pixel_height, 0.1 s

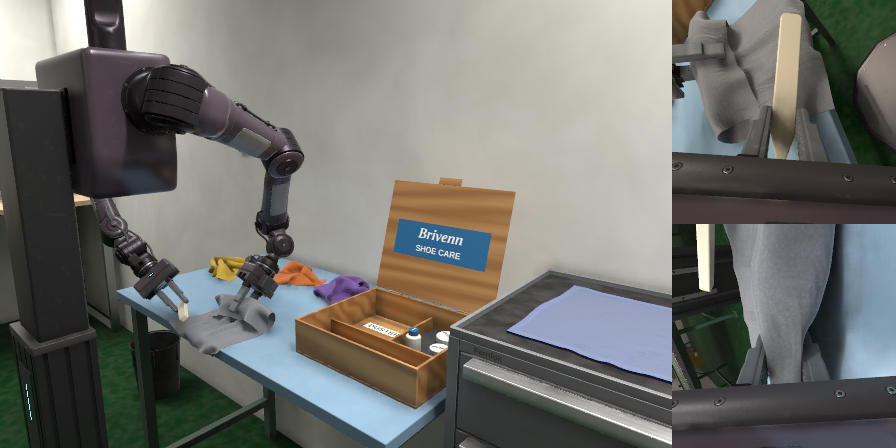R -260 487 1183, -49 71 -51, 49 71 51, 26. L -426 481 1219, 71 62 -33, -70 64 -30, 23. Base. Camera 523, 0 21 98, 100 0 0

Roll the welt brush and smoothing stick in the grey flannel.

R237310035500500500490 L181302046495492511478 B500500500
